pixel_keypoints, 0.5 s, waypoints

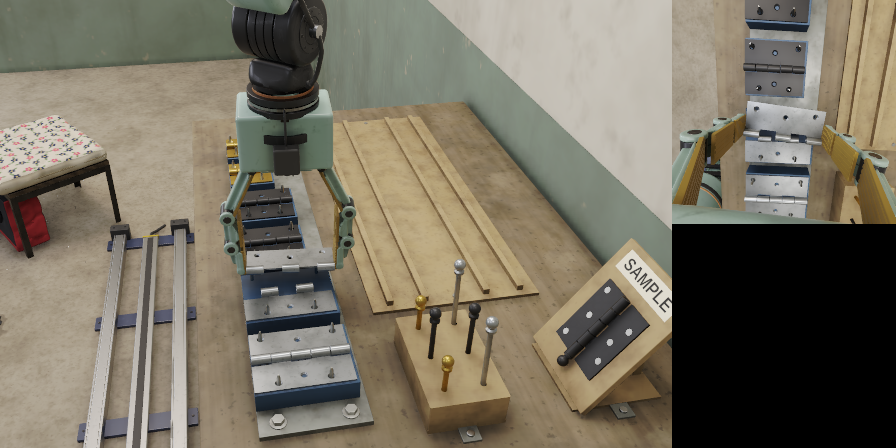R -66 47 979, 0 83 56, 100 -5 8, 127. Base. Camera 659, 1 -83 -56

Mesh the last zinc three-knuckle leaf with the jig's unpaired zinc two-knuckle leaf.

R447452487402566483497552492 B500500500
